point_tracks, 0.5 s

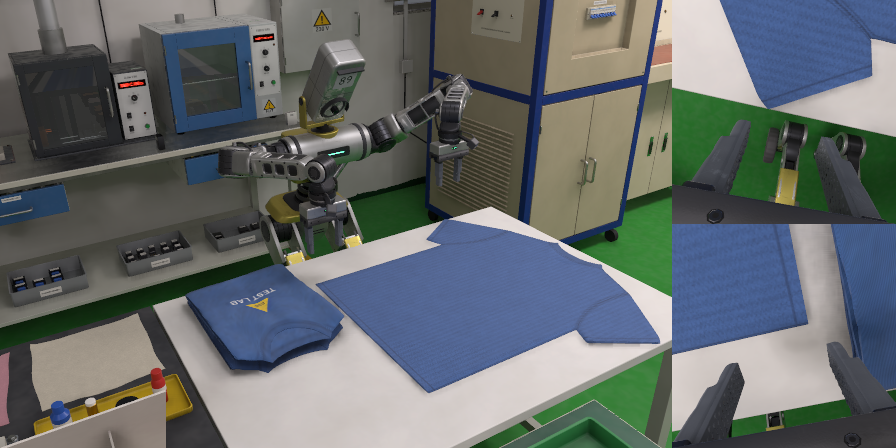R -29 53 1606, 4 90 43, -88 24 -42, 70. L 337 -134 1879, 3 90 43, -87 24 -43, 55. Base. Camera 854, -3 -90 -43
0: (321.7, 201.0, 1.554)
1: (339.0, 239.3, 1.625)
2: (308.1, 248.0, 1.587)
10: (448.6, 140.4, 1.827)
11: (436.8, 181.1, 1.863)
12: (456.7, 175.9, 1.895)
base: (0.000, 0.000, 0.000)

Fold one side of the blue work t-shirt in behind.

0: (324.6, 216.8, 1.566)
1: (337.5, 255.3, 1.632)
2: (315.5, 261.9, 1.605)
10: (449.9, 162.0, 1.856)
11: (439.6, 201.4, 1.894)
12: (456.5, 196.7, 1.922)
